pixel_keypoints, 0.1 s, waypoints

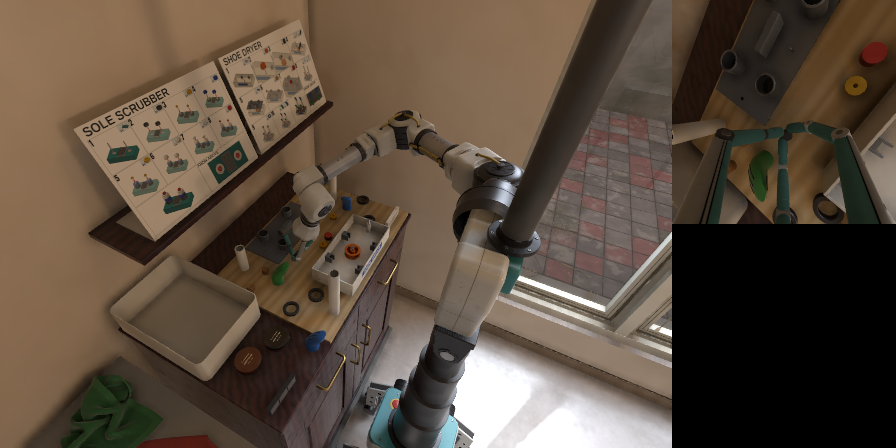R -141 104 1270, -31 57 76, 83 55 -7, 7, tips 0 -6 196, 12 4 198, -11 4 198. Base. Camera 1019, 0 -72 -69

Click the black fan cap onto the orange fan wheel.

R468522508458549508462552508t500506498i480493493m521494492 B500501500
